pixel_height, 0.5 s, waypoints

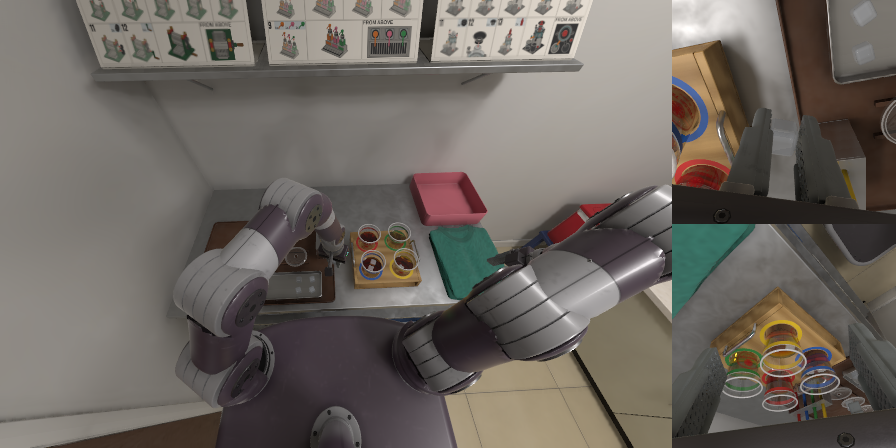R 456 622 265, -32 93 17, -49 -1 -87, 94. L -5 763 379, 4 100 7, -94 1 33, 21. Base. Camera 929, 0 81 59, 100 0 0

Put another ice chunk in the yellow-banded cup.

R490275307500500500500 L388254189507542495496 B500500500
